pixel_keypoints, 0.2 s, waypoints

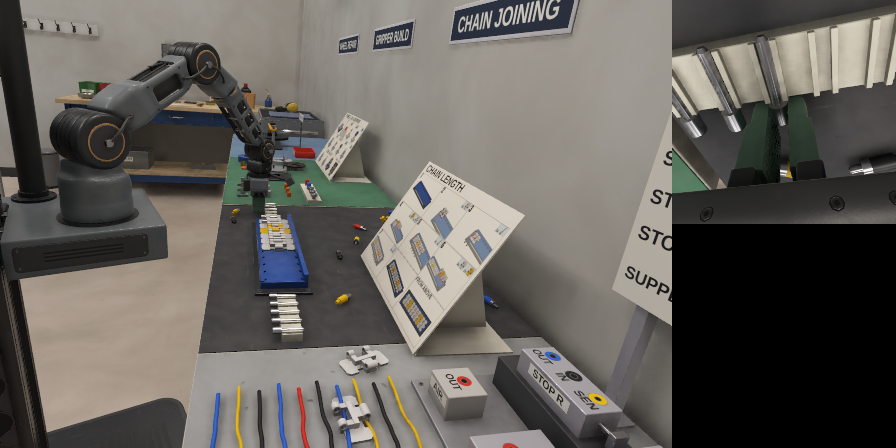R -250 -54 1390, -8 94 33, 19 34 -92, 10. Base. Camera 456, 8 -94 -33

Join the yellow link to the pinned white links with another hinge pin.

R422409491421463488421466495 B500500500
